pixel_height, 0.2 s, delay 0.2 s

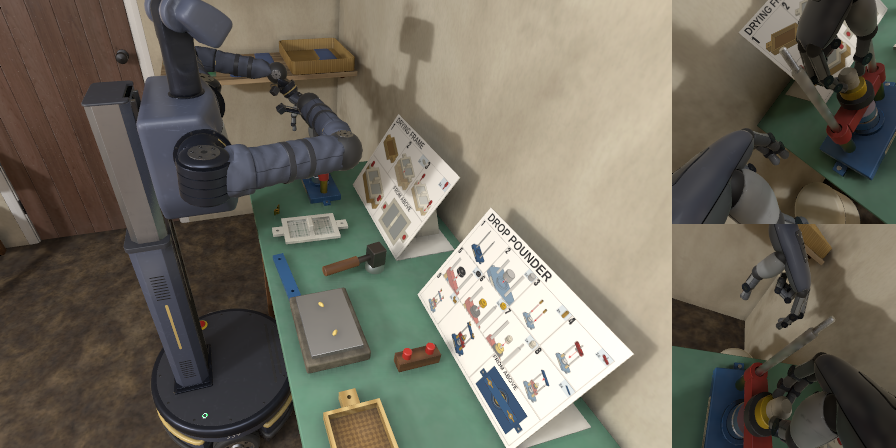R -43 681 1299, 5 100 -2, 28 0 96, 17, tips 14 30 124, 24 61 125, 6 62 125, -10 43 56, -22 42 51. L -97 686 1465, 0 100 0, -99 0 16, 70, tips 14 -4 124, 24 -89 125, 6 -89 125, -10 -40 66, -22 -39 60. Base. Camera 837, 1 61 79, 100 -2 0

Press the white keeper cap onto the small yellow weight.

R318148156500500500504t500497500i500503500m500502500r500499500l501499501 L305128151500500500481t501492500i500510500m500510500r500500499l500500500 B500500500
